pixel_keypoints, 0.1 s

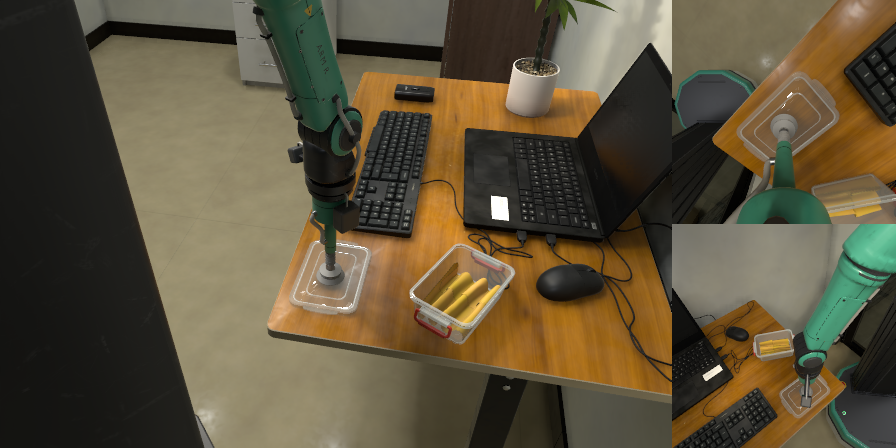R -9 86 890, -1 77 63, 79 -39 48, 40. Camera 636, 0 -77 -64

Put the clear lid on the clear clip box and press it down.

R493492499488584510498576489
